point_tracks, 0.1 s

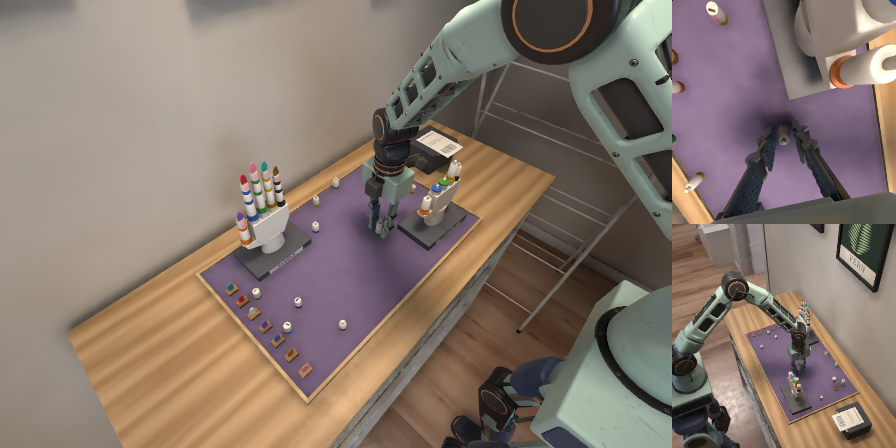R 108 3 824, 0 66 75, 67 56 -49, 28. Base. Camera 658, 0 -66 -75
0: (384.4, 188.2, 0.734)
1: (371.9, 219.0, 0.835)
2: (386.2, 229.9, 0.812)
base: (0.000, 0.000, 0.000)

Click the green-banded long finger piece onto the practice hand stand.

0: (384.4, 188.2, 0.734)
1: (375.9, 222.1, 0.829)
2: (381.9, 226.6, 0.819)
